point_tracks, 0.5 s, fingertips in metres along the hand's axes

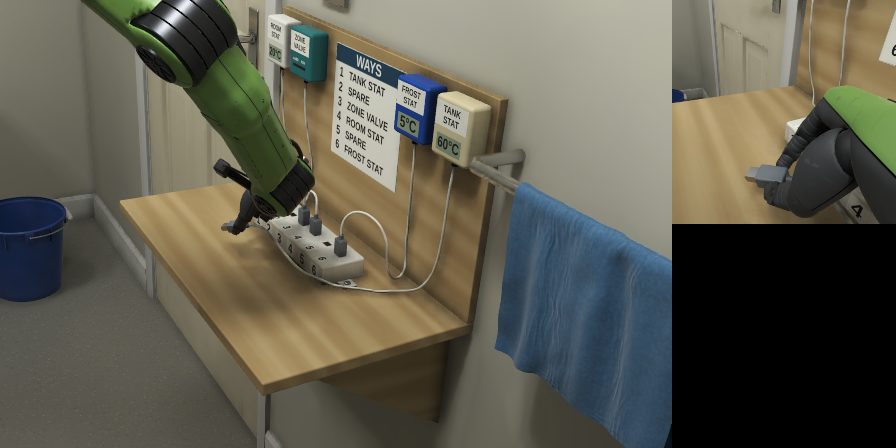R -150 -2 1290, -49 61 62, 27 -57 77, 6, tips 17 33 124, 15 62 125, 7 44 66, -10 42 58. Camera 621, 6 -90 -43
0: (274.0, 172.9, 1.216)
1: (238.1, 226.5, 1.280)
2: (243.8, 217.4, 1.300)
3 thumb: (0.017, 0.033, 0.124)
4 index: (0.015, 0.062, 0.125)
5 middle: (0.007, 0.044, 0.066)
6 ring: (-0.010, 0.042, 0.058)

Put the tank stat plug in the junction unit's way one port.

0: (259.7, 148.7, 1.244)
1: (244.5, 209.9, 1.313)
2: (245.8, 202.1, 1.328)
3 thumb: (0.016, 0.038, 0.123)
4 index: (0.016, 0.056, 0.124)
5 middle: (0.007, 0.045, 0.066)
